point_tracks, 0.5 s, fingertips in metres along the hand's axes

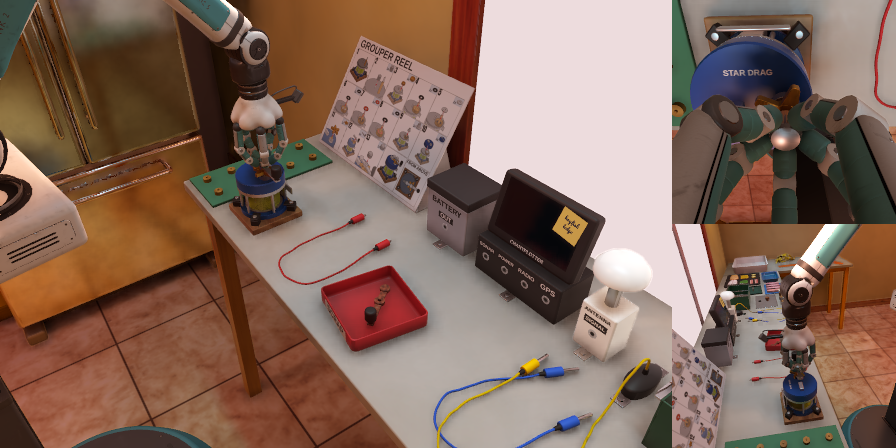R -159 -143 1276, 5 80 60, -38 57 -73, 18, tips 0 -16 146, 17 -5 146, 11 14 146, -10 14 146, -15 -5 146. Camera 810, -5 -80 -60
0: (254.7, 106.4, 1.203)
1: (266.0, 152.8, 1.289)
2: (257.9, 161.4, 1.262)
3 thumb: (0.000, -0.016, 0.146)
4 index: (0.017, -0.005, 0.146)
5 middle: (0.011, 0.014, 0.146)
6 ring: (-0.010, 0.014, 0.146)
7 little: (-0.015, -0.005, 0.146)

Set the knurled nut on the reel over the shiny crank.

0: (254.8, 107.1, 1.204)
1: (268.3, 153.5, 1.289)
2: (255.8, 162.0, 1.263)
3 thumb: (0.000, -0.017, 0.146)
4 index: (0.019, -0.005, 0.146)
5 middle: (0.011, 0.015, 0.146)
6 ring: (-0.010, 0.015, 0.146)
7 little: (-0.017, -0.006, 0.146)
